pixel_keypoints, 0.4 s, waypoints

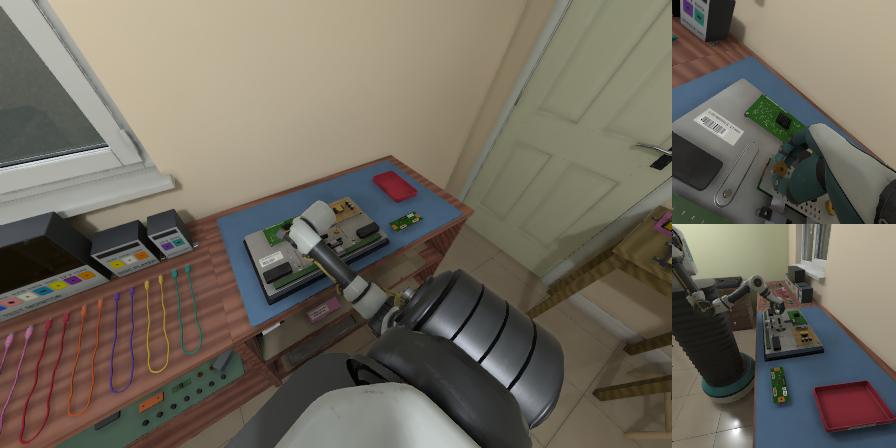R -112 60 782, 0 70 72, -51 -62 60, 15, tips 15 32 124, 24 61 125, 6 62 125, -10 41 57, -22 41 52. Base. Head -46 46. Camera 713, 0 -69 -72

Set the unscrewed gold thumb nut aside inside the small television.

R447476508453517513451511501t500511497i499494498m500495498r499501499l500501499 B500500500
